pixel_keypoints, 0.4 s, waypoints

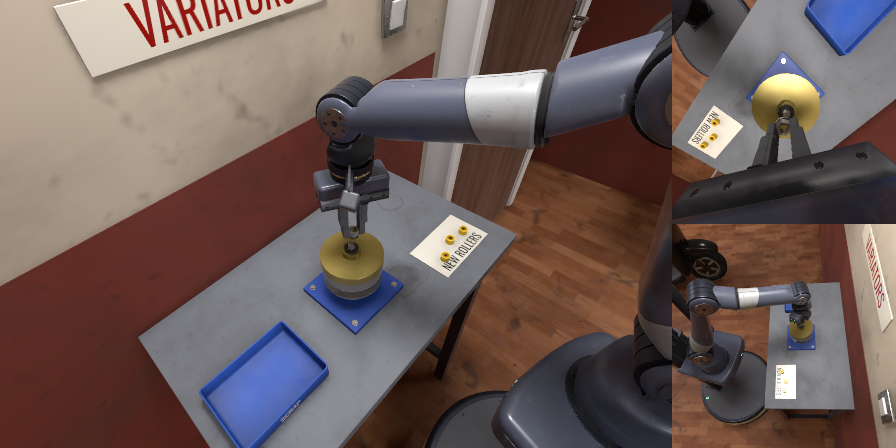R 30 7 628, 6 70 71, -97 21 -13, 18. Camera 631, -6 -70 -71

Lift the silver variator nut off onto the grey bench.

R536395611540472593529472601
